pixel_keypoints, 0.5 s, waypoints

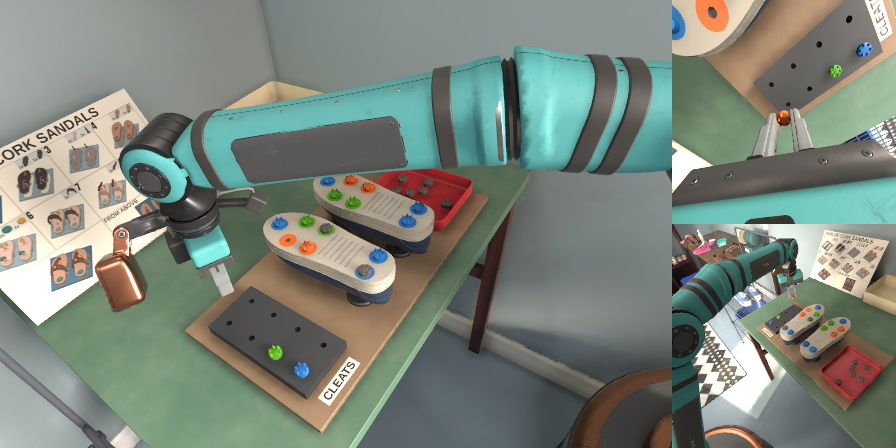R -173 86 659, 10 73 68, 47 57 -68, 19. Camera 610, -10 -73 -67

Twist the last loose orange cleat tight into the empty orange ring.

R420411557437497540438510559
